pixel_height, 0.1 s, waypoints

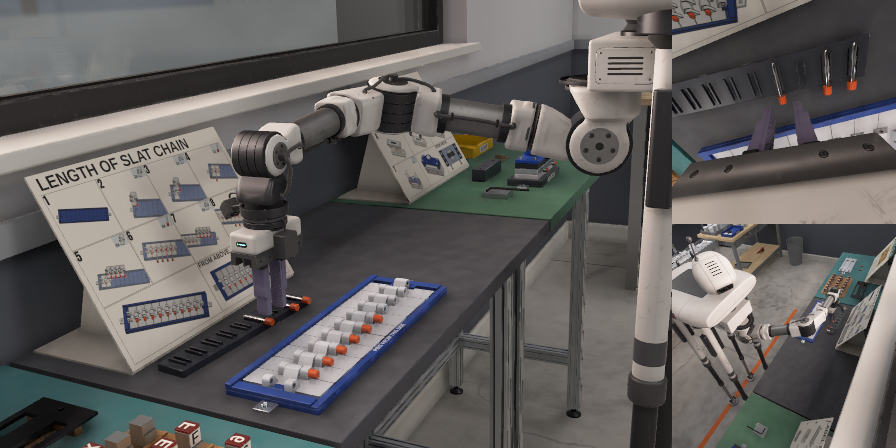R -117 430 1094, 0 100 0, 55 0 84, 24. Base. Camera 477, -1 28 96, 100 5 0

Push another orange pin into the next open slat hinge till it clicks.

R271317023500500500500 B500500500
